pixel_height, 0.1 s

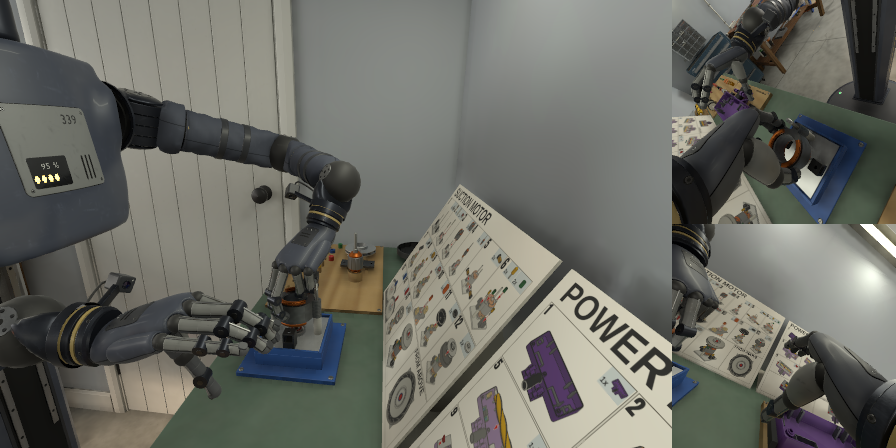R -110 246 313, 77 64 2, 64 -76 -11, 96, tips 15 -12 123, 21 106 124, 4 106 125, -13 107 122, -28 104 102. L -71 285 509, 0 100 2, 61 -1 79, 57, tips 15 -10 124, 24 -83 126, 6 -82 125, -10 -43 56, -22 -41 51. Base. Camera 372, 0 28 96, 100 1 0

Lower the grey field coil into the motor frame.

R238359126t500500500i500500500m500500500r500500500l500500500 L295297094500500500504t500502500i500496500m500496500r500500500l501501500 B500500500
